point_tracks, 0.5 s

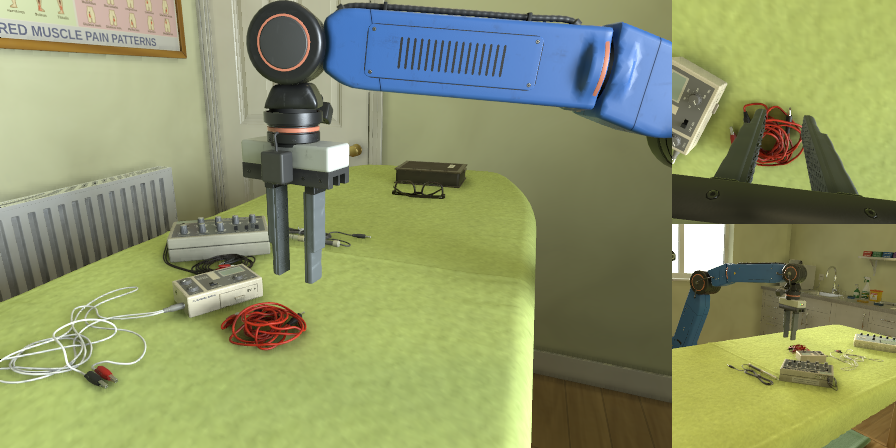R -51 58 597, 0 95 31, 85 16 -49, 40. Camera 306, -1 -95 -30
0: (293.8, 177.4, 0.560)
1: (278.2, 262.1, 0.612)
2: (315.1, 271.7, 0.582)

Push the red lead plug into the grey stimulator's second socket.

0: (294.1, 179.9, 0.554)
1: (278.6, 267.1, 0.602)
2: (317.8, 274.9, 0.575)
